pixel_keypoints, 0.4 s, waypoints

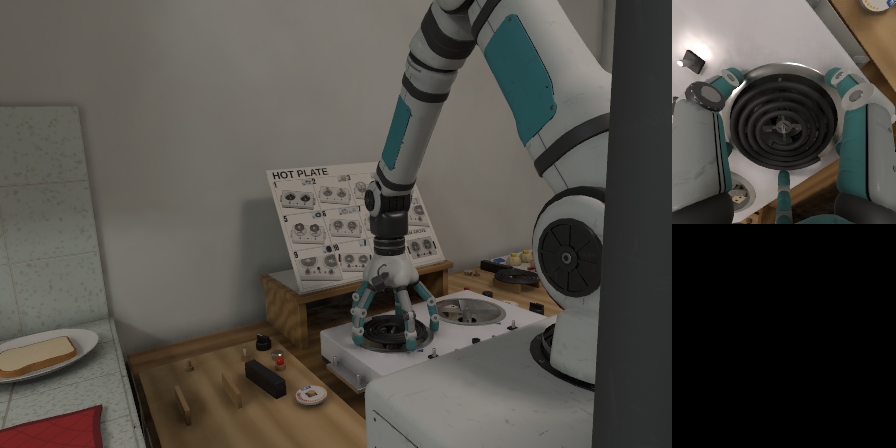R 109 200 880, 5 98 17, -30 -15 94, 147, tips 0 -81 147, 77 -25 147, 48 66 147, -48 66 147, -77 -25 147. Base. Camera 446, -5 -98 -18

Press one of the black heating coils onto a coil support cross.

R553557499574671499538625499t500499500i500500500m500500500r500500500l500500500 B500500500
